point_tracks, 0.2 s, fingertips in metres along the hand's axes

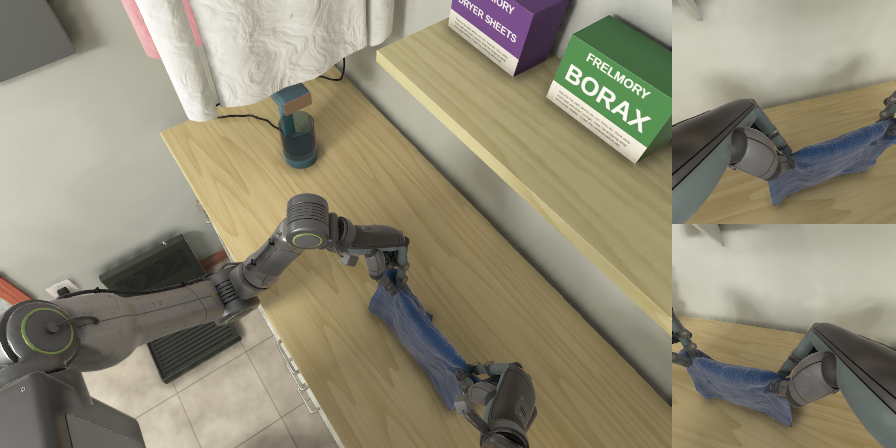R 239 261 845, -30 2 95, 83 -50 27, 0, tips 21 40 148, 20 59 149, 8 54 75, -12 51 67, -26 50 61. L 122 118 940, 32 79 52, -82 50 -27, 0, tips 18 -42 149, 20 -60 149, 7 -54 74, -12 -51 67, -26 -50 61. Camera 1048, -5 -54 -84
0: (515.0, 392.4, 0.730)
1: (466.1, 373.9, 0.842)
2: (474.6, 367.3, 0.847)
3 thumb: (0.021, 0.040, 0.148)
4 index: (0.020, 0.059, 0.149)
5 middle: (0.008, 0.054, 0.075)
6 ring: (-0.012, 0.051, 0.067)
7 little: (-0.026, 0.050, 0.061)
10: (380.7, 235.1, 0.878)
11: (392.9, 285.5, 0.937)
12: (400.9, 280.1, 0.943)
13 thumb: (0.018, -0.042, 0.149)
14 index: (0.020, -0.060, 0.149)
15 middle: (0.007, -0.054, 0.074)
16 ring: (-0.012, -0.051, 0.067)
17 little: (-0.026, -0.050, 0.061)

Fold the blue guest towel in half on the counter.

0: (519.7, 389.6, 0.711)
1: (468.1, 370.9, 0.822)
2: (476.7, 364.1, 0.828)
3 thumb: (0.022, 0.071, 0.135)
4 index: (0.026, 0.030, 0.134)
5 middle: (0.008, 0.053, 0.075)
6 ring: (-0.013, 0.051, 0.066)
10: (380.1, 228.2, 0.860)
11: (392.8, 280.5, 0.919)
12: (400.9, 275.0, 0.924)
13 thumb: (0.021, -0.075, 0.135)
14 index: (0.026, -0.032, 0.135)
15 middle: (0.007, -0.053, 0.074)
17 little: (-0.025, -0.049, 0.061)
